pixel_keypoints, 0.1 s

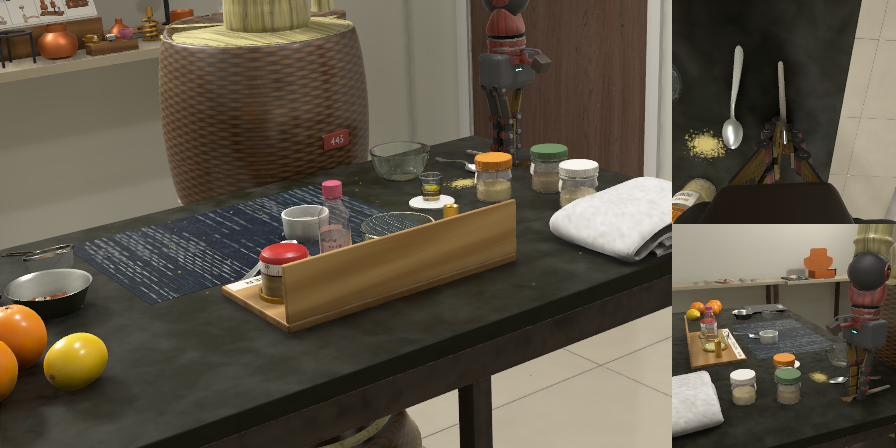R 302 -124 1957, 7 95 31, 77 -25 58, 8. Camera 540, -6 -95 -32

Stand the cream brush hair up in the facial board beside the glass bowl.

R669293500667396501675393499
